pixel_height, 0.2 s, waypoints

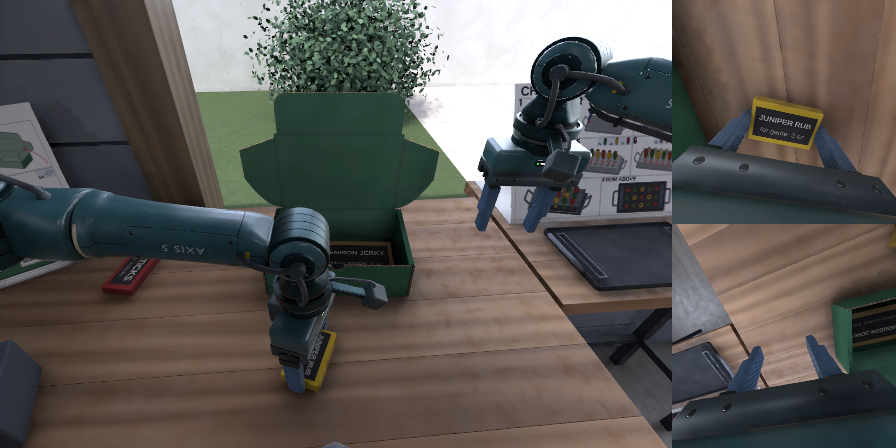R 249 288 376, -1 100 0, -100 -1 4, 60. L -39 434 256, 0 100 0, -29 0 -96, 84. Base. Camera 451, 0 61 79, 100 0 0

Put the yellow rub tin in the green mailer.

R505221163 L307336057500500500487 B500500500
